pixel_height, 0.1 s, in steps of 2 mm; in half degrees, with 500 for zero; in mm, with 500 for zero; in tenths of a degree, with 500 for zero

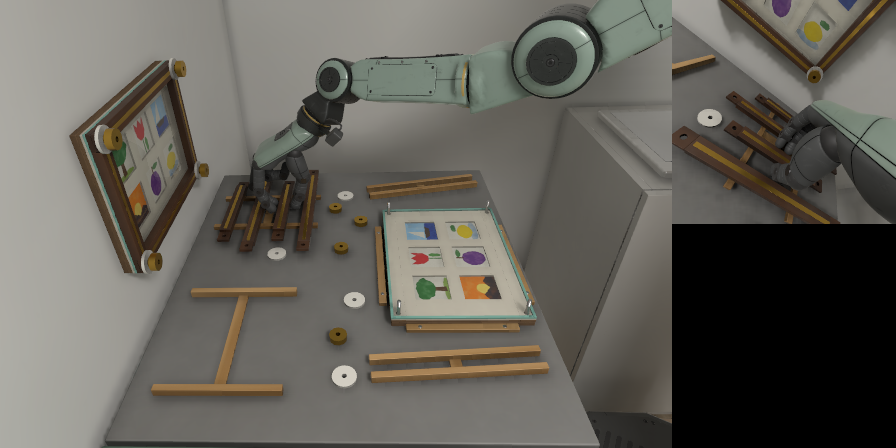R -126 500 783, 0 100 0, -100 0 3, 26, tips 20 33 148, 30 79 150, 8 78 149, -14 48 80. Base. Camera 1306, -2 58 81, 100 4 0

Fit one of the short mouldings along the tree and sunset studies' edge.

R282201403500500500497t500502501i500496500m500498501r500500500 B500500500
